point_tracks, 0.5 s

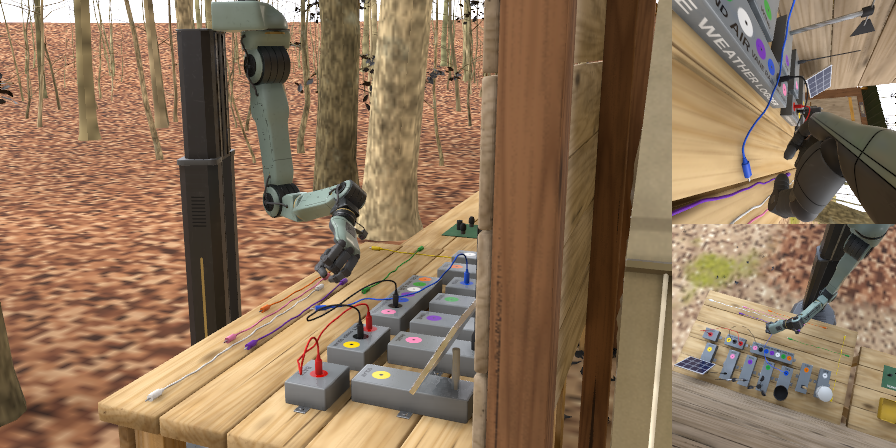R -29 139 1811, -59 79 -15, 45 17 -88, 14, tips 22 33 129, 23 79 131, 8 52 90, -13 48 80. Base. Camera 625, -2 -97 -23
0: (351.6, 240.4, 1.830)
1: (320.5, 276.9, 1.826)
2: (326.3, 280.0, 1.796)
3: (0.022, 0.033, 0.129)
4: (0.023, 0.079, 0.131)
5: (0.008, 0.052, 0.090)
6: (-0.013, 0.048, 0.080)
base: (0.000, 0.000, 0.000)

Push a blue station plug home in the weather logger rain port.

0: (353.4, 254.1, 1.827)
1: (320.4, 288.5, 1.832)
2: (324.6, 292.1, 1.802)
3: (0.022, 0.034, 0.129)
4: (0.023, 0.079, 0.130)
5: (0.008, 0.053, 0.090)
